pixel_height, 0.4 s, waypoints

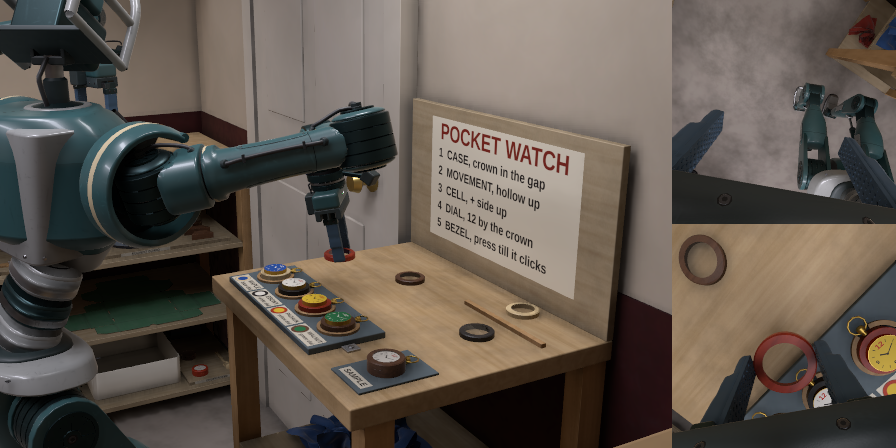R 4 478 1431, 18 98 -2, -15 1 -99, 57. L -498 275 1682, 0 100 0, 70 0 -72, 110. Base. Camera 564, 0 29 96, 100 1 0

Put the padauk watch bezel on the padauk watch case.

R323269079499491501489 L097120289500500500500
